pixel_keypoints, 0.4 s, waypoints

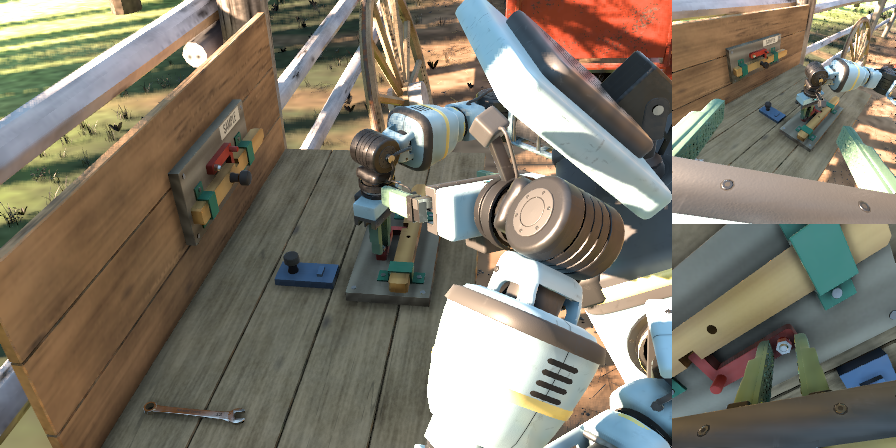R 91 40 1319, 9 84 54, -53 50 -69, 22. L 115 -39 731, -35 -21 91, 93 -17 32, 110. Base. Camera 812, -9 -83 -54

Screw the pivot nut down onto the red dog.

R540452500544524495544532504 L663476500
